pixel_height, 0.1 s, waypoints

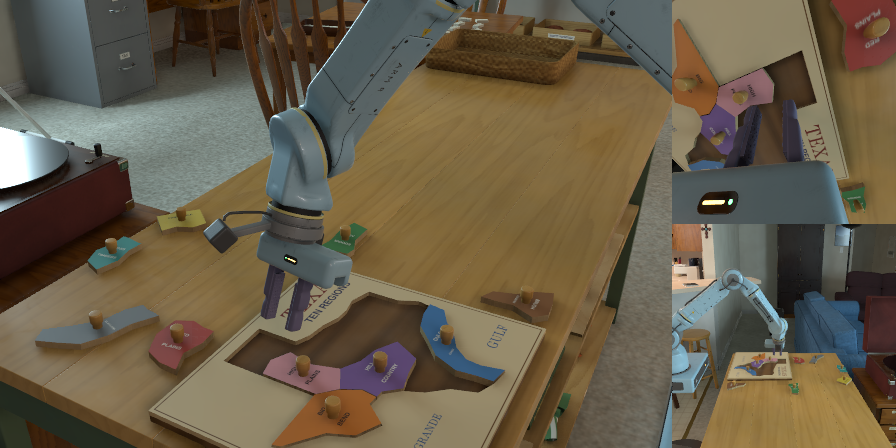R -72 460 663, -23 93 -28, -78 -1 63, 27. Base. Camera 530, 0 47 88, 100 0 0

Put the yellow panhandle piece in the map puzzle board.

R248273069491527509500 B500499500
